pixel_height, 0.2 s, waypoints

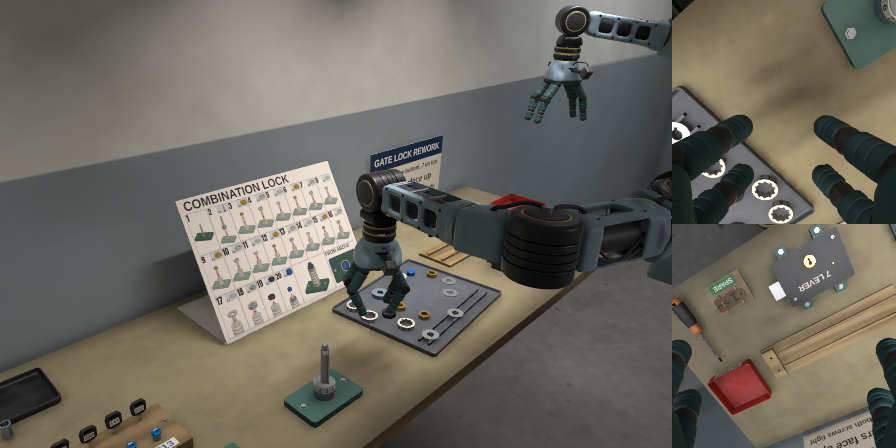R 552 281 1377, 0 100 0, -95 0 -30, 112, tips 19 -66 131, 19 66 131, -19 66 131, -19 -66 131. L 82 537 893, -1 100 0, -99 -1 -17, 37, tips 18 26 132, 19 -27 131, -19 -29 131, -19 27 131. Base. Camera 660, 1 39 92, 100 -2 0

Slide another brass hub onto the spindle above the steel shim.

R555114379500500500500 L395299094501514499490t500497499i500505499m500506499r500496499
